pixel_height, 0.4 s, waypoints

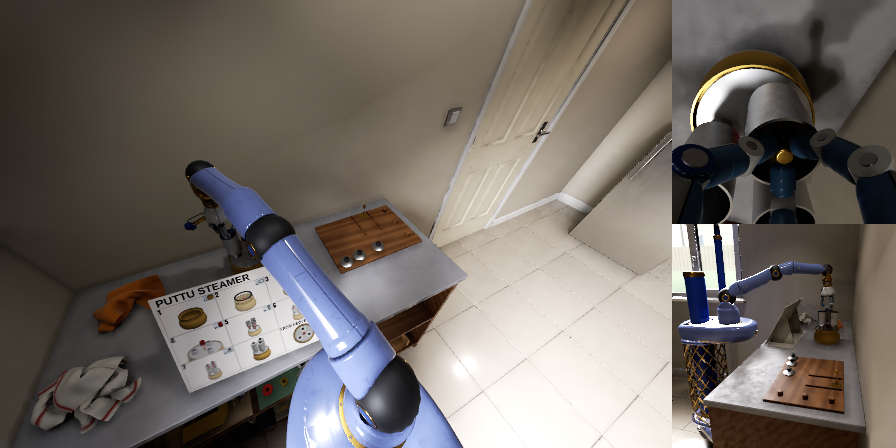R -382 563 557, -8 99 9, -39 -11 91, 11, tips 0 -14 147, 12 6 147, -12 6 147. Base. Camera 785, 0 68 73, 100 0 0

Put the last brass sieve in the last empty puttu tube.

R226231231500500500502t500499500i500500500m499501500 B500500500
